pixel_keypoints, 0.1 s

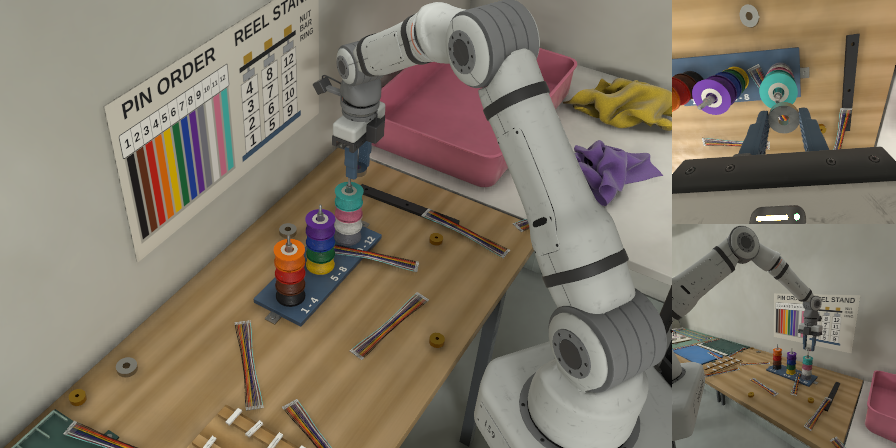R 41 -109 1514, -1 75 66, 54 -55 63, 34. Base. Camera 1896, 1 -75 -66

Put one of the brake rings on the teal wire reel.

R515336502507424504520406501 B500500500
